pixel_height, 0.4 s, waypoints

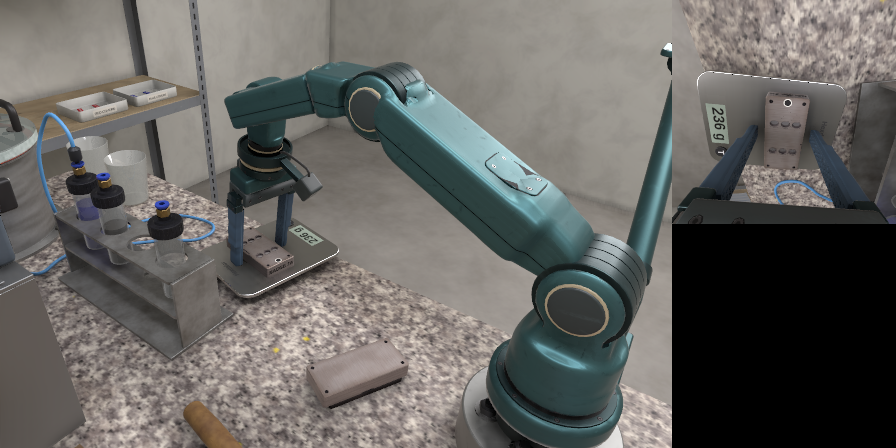R -101 415 609, -11 99 11, -74 0 -67, 68. Camera 449, 1 52 85, 100 -3 0

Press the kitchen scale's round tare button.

R259235051502500501500
